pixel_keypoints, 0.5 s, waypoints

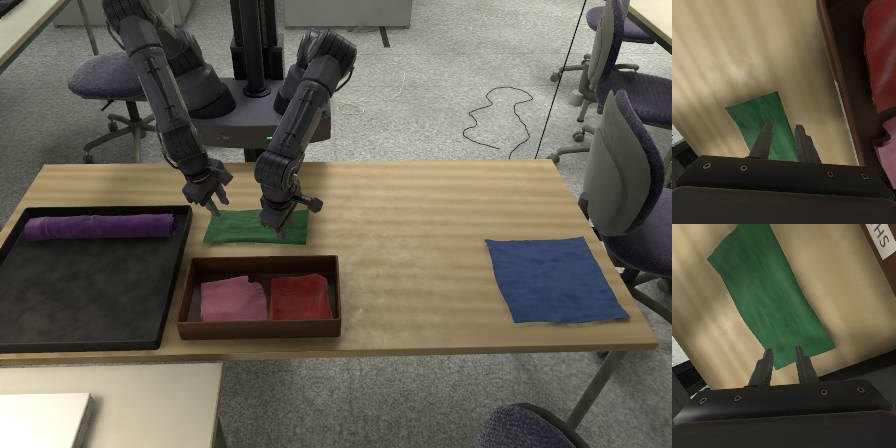R -293 -44 1318, 18 59 79, -42 77 -48, 30. L -123 9 1262, 0 52 85, -44 76 -47, 31. Base. Camera 927, 1 -74 -67

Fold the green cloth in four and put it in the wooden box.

R380400537406449521388467522 L432459502427512502444495498 B500500500
